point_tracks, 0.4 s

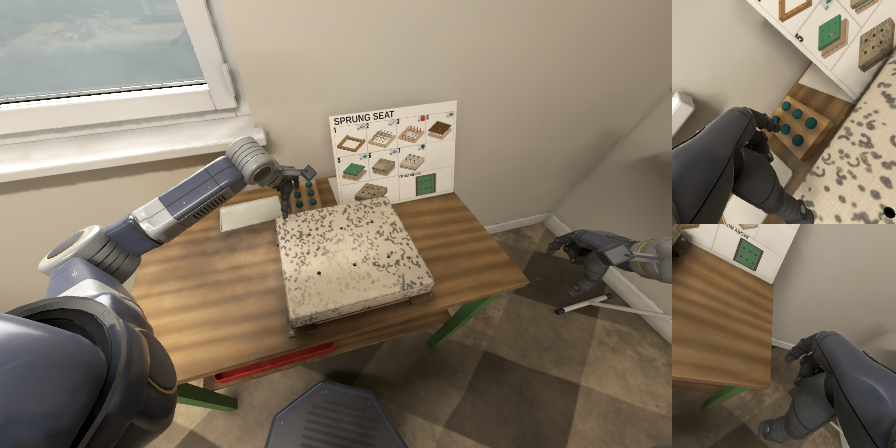R 465 92 504, 0 64 77, 13 -76 64, 54, tips 15 0 124, 15 94 125, 6 44 75, -10 41 66, -21 39 59. L -125 -70 688, 0 64 77, -16 76 -63, 72, tips 15 12 123, 15 -106 123, 6 -44 74, -10 -40 66, -21 -39 59. Base. Head 11 50. Camera 611, 0 -64 -77
0: (612.0, 232.1, 0.412)
1: (570.1, 284.7, 0.480)
2: (553.3, 252.8, 0.528)
3: (0.015, 0.000, 0.124)
4: (0.015, 0.094, 0.125)
5: (0.006, 0.044, 0.075)
6: (-0.010, 0.041, 0.066)
7: (-0.021, 0.039, 0.059)
10: (283.1, 162.6, 0.596)
11: (285.6, 209.9, 0.659)
12: (294.5, 187.1, 0.717)
13: (0.015, 0.012, 0.123)
14: (0.015, -0.106, 0.123)
15: (0.006, -0.044, 0.074)
16: (-0.010, -0.040, 0.066)
17: (-0.021, -0.039, 0.059)
base: (0.000, 0.000, 0.000)
head: (0.196, 0.870)

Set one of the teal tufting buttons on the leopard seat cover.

0: (612.0, 232.0, 0.412)
1: (570.1, 284.6, 0.480)
2: (553.3, 252.8, 0.528)
4: (0.015, 0.095, 0.125)
6: (-0.010, 0.040, 0.065)
10: (296.3, 158.2, 0.639)
11: (297.8, 198.2, 0.717)
12: (305.7, 184.3, 0.752)
13: (0.015, -0.008, 0.119)
14: (0.015, -0.081, 0.111)
